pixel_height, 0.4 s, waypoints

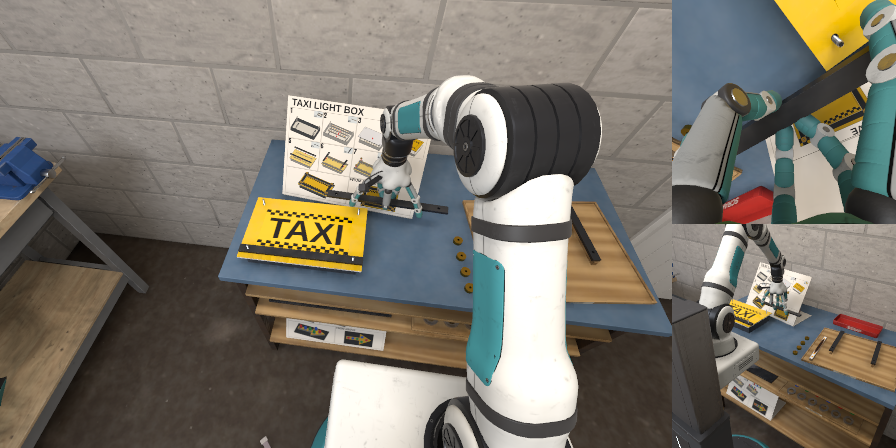R 139 676 587, 1 100 0, 22 0 98, 20, tips 0 -17 147, 89 -29 145, 10 15 146, -10 15 146, -90 -29 145. Base. Head 8 53. Camera 796, 0 80 60, 100 0 0

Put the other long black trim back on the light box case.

R344195120500495501485t500518490i501500500m496484491r505488493l501501500 B500500500 E500500
